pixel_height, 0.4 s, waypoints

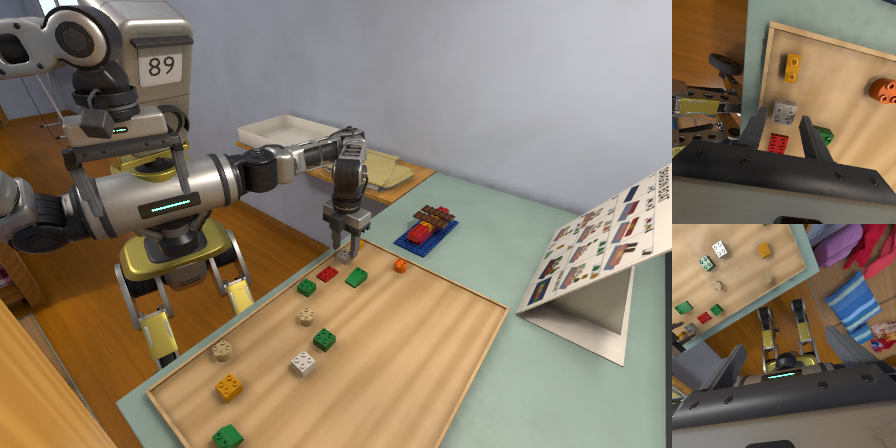R -288 244 436, 0 100 0, -83 0 -56, 110. L 30 516 661, 0 100 0, 76 0 -65, 46. Base. Camera 563, 1 56 83, 100 -1 0

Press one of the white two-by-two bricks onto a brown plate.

R142195319500500500500 L344253028 B500500500
